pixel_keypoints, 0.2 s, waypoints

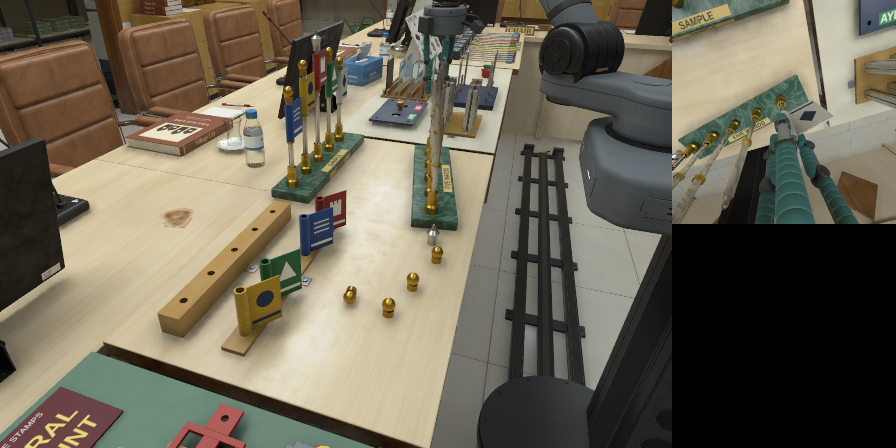R 263 -351 1220, 0 86 51, -10 -51 86, 30. Base. Camera 535, 0 -86 -52

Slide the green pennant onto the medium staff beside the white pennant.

R604223498
